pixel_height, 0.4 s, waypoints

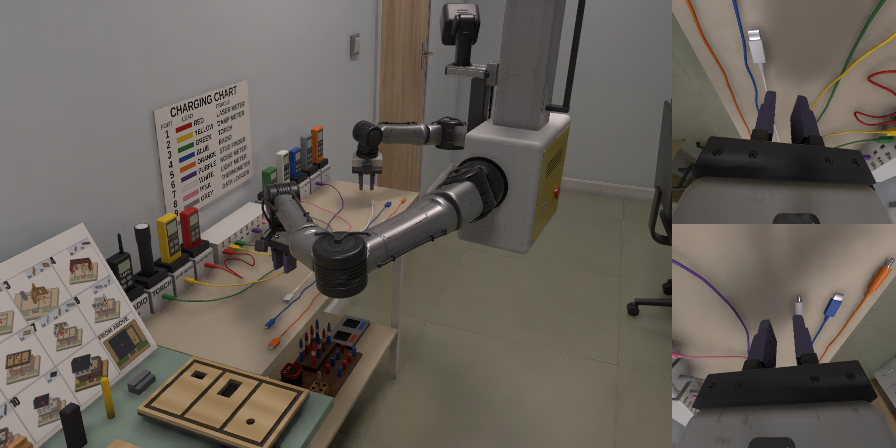R 98 697 1876, 0 100 9, 100 0 -2, 24. L -125 699 1325, 0 100 0, -81 0 59, 22. Base. Camera 768, 0 41 91, 100 0 0

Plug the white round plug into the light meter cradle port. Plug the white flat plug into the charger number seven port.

R372185070500521500500 L288272068500476500500 B500500500
